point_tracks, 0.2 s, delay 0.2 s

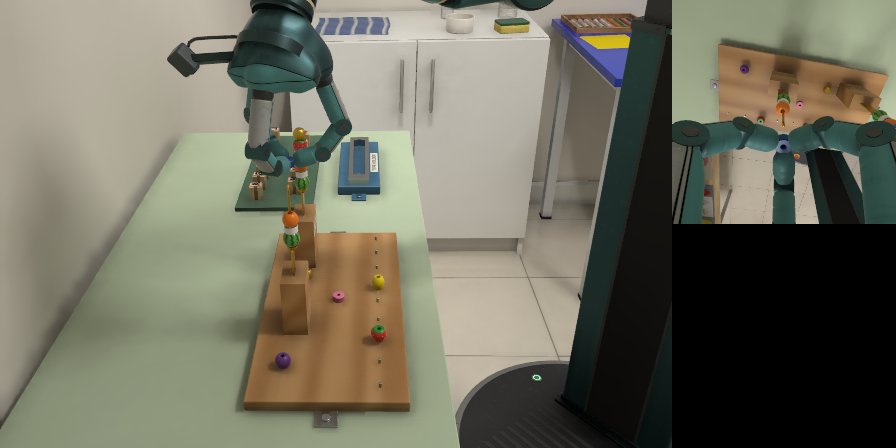R -50 -58 694, 3 87 50, 38 -47 80, 11, tips 0 -14 136, 12 7 135, -12 7 136. Base. Camera 504, -3 -87 -49
0: (279.1, 52.3, 0.634)
1: (280.6, 173.4, 0.682)
2: (293.5, 161.5, 0.706)
3: (0.000, -0.014, 0.136)
4: (0.012, 0.007, 0.135)
5: (-0.012, 0.007, 0.136)
base: (0.000, 0.000, 0.000)

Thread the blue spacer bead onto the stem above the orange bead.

0: (278.5, 53.8, 0.635)
1: (281.6, 172.7, 0.686)
2: (290.1, 165.1, 0.702)
3: (0.000, -0.013, 0.135)
4: (0.009, 0.005, 0.134)
5: (-0.008, 0.005, 0.133)
